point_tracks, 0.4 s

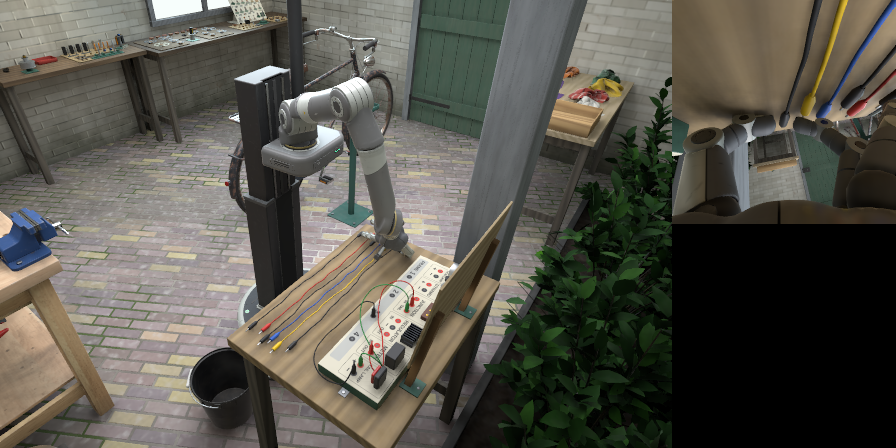R 222 86 1632, 21 34 92, -76 -53 37, 21, tips 0 -22 157, 30 124 157, 0 21 160, -30 125 157. Base. Camera 1039, 1 -81 -59
0: (391.3, 235.9, 1.522)
1: (398.6, 248.8, 1.625)
2: (389.8, 242.8, 1.640)
3: (0.000, -0.022, 0.157)
4: (0.030, 0.124, 0.157)
5: (0.000, 0.021, 0.160)
6: (-0.030, 0.125, 0.157)
base: (0.000, 0.000, 0.000)

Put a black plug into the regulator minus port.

0: (391.2, 236.5, 1.524)
1: (397.0, 248.3, 1.630)
2: (390.7, 244.0, 1.640)
3: (0.000, -0.018, 0.158)
4: (0.030, 0.124, 0.158)
5: (0.000, 0.013, 0.160)
6: (-0.030, 0.126, 0.157)
